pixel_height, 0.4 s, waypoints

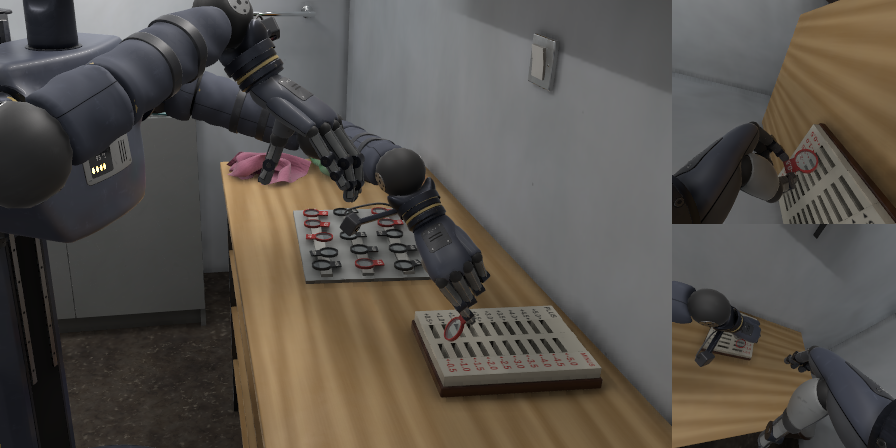R -26 312 866, 0 100 0, 96 0 -29, 96, tips 15 -12 123, 21 106 124, 4 106 125, -13 107 122, -28 104 102. L 200 525 923, 50 86 4, -11 2 99, 8, tips 15 -30 124, 15 -63 125, 6 -45 65, -10 -42 58, -21 -41 53. Base. Camera 627, 1 39 92, 100 -3 0

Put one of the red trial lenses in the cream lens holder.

R308180314 L464315092500500500492t501493498i501506498m500500500r500500500l501500500 B500500500
